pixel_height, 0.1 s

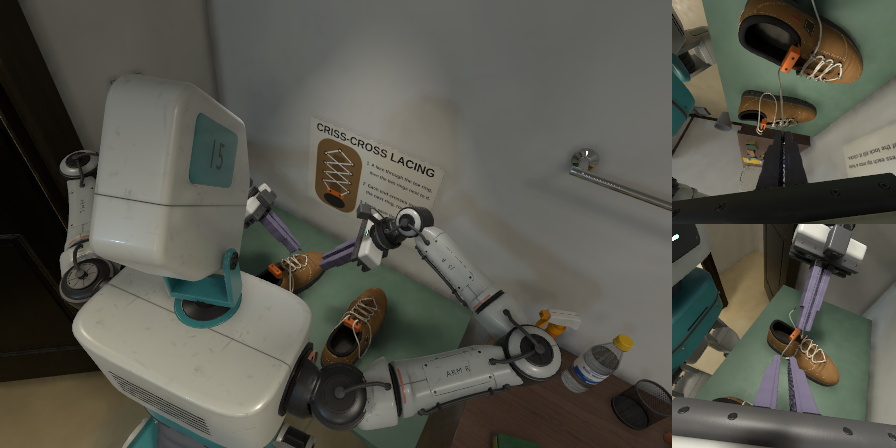R 40 676 582, -64 75 19, 25 -3 97, 14. L -47 689 638, 68 67 -29, 22 20 96, 4. Base. Camera 924, 6 68 73, 100 -9 0

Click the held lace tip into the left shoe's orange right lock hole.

R333270248493489476500 L287246225490483534496 B500500500
